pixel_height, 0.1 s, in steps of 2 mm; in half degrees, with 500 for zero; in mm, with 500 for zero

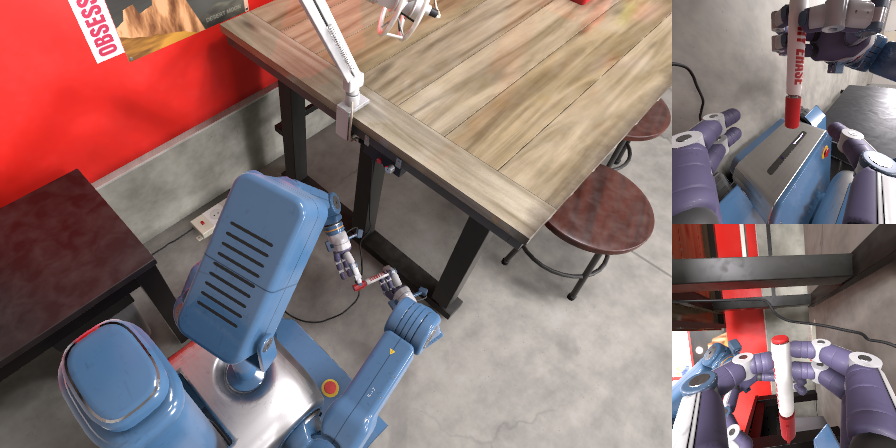R 190 1205 684, -46 9 88, 4 100 -8, 11, tips 0 -16 129, 12 12 130, -12 12 129. L 88 1191 656, 36 66 -66, 27 -75 -61, 97, tips 0 58 146, 12 -56 147, -12 -56 147. Camera 1491, 3 81 58, 100 -3 0

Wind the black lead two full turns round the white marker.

R382271143500500500489t500519488i500483491m500484490 L345270148507501491487t500495500i500511500m500510500
